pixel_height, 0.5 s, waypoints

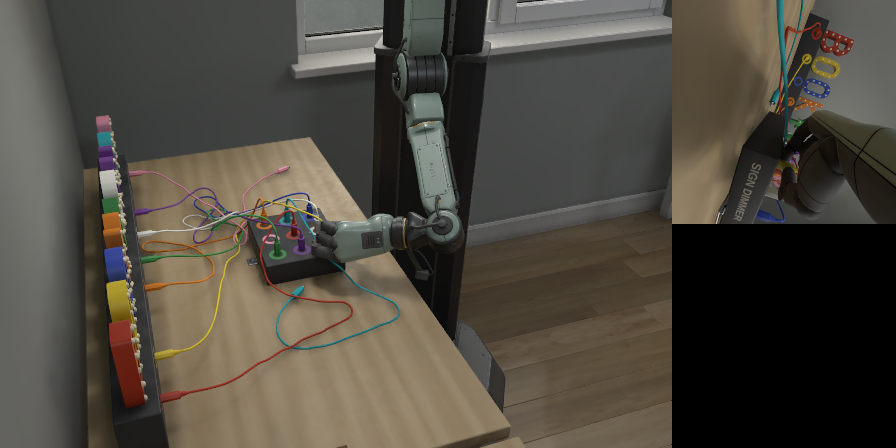R -32 774 1170, -62 28 73, -78 -11 -62, 0, tips 15 44 128, 25 67 132, 8 54 76, -14 52 67. Base. Camera 840, 0 53 85, 100 1 0

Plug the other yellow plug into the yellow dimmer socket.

R322236065502500499500t506501499i500500496m500499507r500497508 B500500500
